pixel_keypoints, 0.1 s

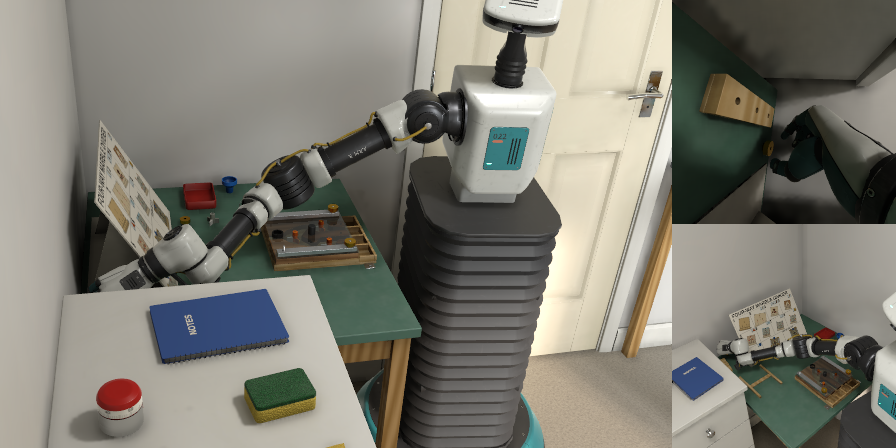R -475 178 1550, -70 41 58, -44 39 -81, 21, tips 15 22 125, 15 72 126, 6 43 74, -10 40 66, -22 39 59. Base. Camera 978, 6 -87 -49

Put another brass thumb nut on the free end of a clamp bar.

R294608509270632510254649507t501499500i500500500m500500499r500500500l500500500 B500500500
